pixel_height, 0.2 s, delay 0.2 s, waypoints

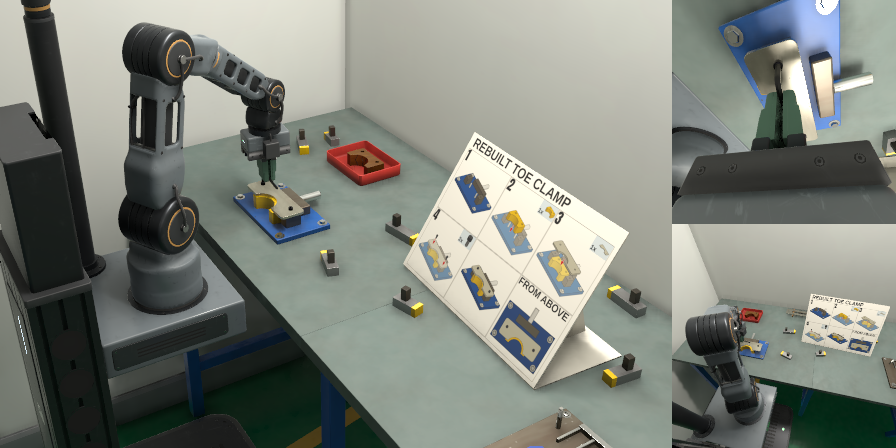R -153 893 1708, 0 100 1, 91 -1 41, 4. Base. Camera 985, 0 51 86, 100 0 0

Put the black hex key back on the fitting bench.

R268169098500490500497 B500500500
